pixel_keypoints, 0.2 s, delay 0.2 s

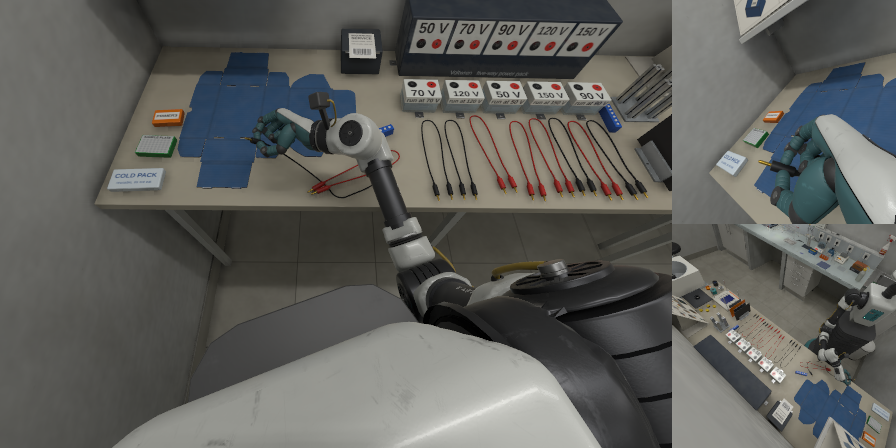R -169 -166 586, -87 44 22, -32 -85 42, 0, tips 17 35 106, 19 55 108, 6 46 63, -10 43 56, -22 41 51. Base. Head -20 60. Camera 582, 2 -44 -90

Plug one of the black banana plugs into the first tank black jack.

R450281353395338353393330350t504523485i505478482m500500500r500500500l500500500 B500500500
